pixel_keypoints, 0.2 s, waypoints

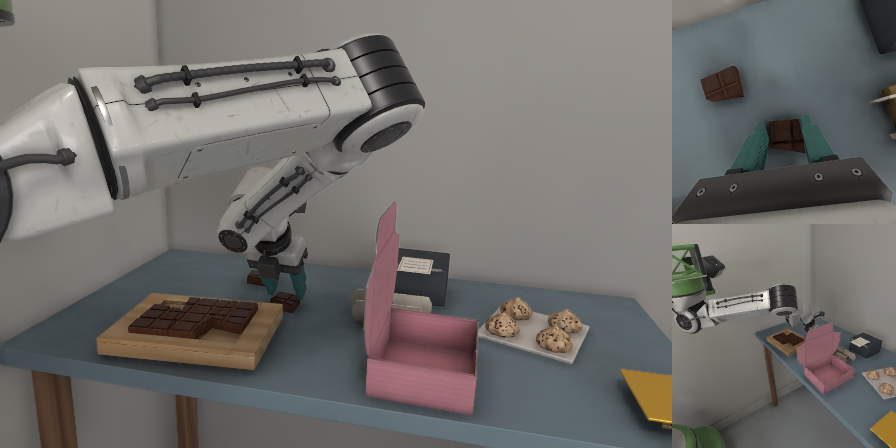R -92 119 976, 12 72 68, 95 11 -28, 46. Camera 402, 3 -97 -26

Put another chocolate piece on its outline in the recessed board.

R436514495434579494463585496
